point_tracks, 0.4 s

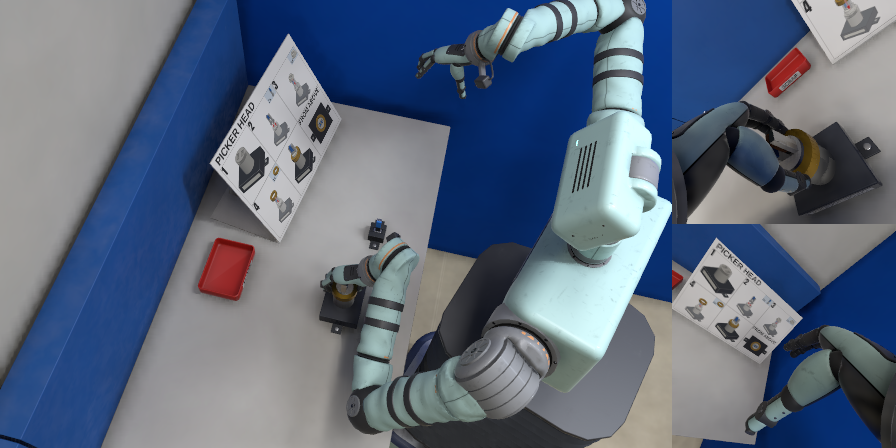R 214 -285 1283, -3 49 87, -83 -50 25, 81, tips 13 -10 103, 18 89 104, 3 90 105. L 19 139 1411, -3 47 88, 100 5 0, 50, tips 11 -7 104, 18 -70 105, 3 -70 105. Base. Camera 1397, 3 -49 -87
0: (451.4, 38.7, 1.178)
1: (462.0, 93.6, 1.270)
2: (418.8, 71.7, 1.296)
3: (0.013, -0.010, 0.103)
4: (0.018, 0.089, 0.104)
5: (0.003, 0.090, 0.105)
10: (345.7, 263.0, 1.306)
11: (359.2, 286.3, 1.411)
12: (327.8, 284.5, 1.411)
13: (0.011, -0.007, 0.104)
14: (0.018, -0.070, 0.105)
15: (0.003, -0.070, 0.105)
base: (0.000, 0.000, 0.000)

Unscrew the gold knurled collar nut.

0: (451.4, 38.8, 1.179)
1: (461.9, 93.7, 1.271)
2: (418.7, 71.8, 1.296)
10: (345.9, 262.4, 1.308)
11: (355.9, 285.5, 1.413)
12: (331.1, 285.5, 1.412)
13: (0.016, -0.027, 0.102)
14: (0.017, -0.059, 0.104)
15: (0.004, -0.065, 0.105)
